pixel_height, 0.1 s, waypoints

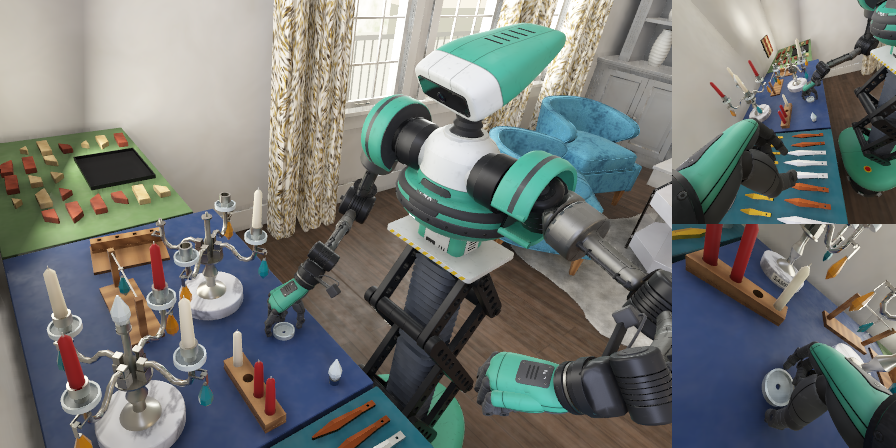R -56 876 887, 0 100 0, -90 0 -44, 45, tips 15 6 124, 16 87 125, 6 44 74, -10 40 66, -21 39 59. L 287 543 441, 8 96 27, 88 6 -47, 14, tips 16 -26 124, 15 -67 125, 6 -43 74, -10 -40 66, -21 -39 59. Base. Camera 891, 5 52 85, 100 -9 0

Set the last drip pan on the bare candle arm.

R283327015500499500486t500508500i500489500m500500499r500501499l499500500 L500397347500500500501t500500500i500500500m500500500r500500500l500500499 B500500500
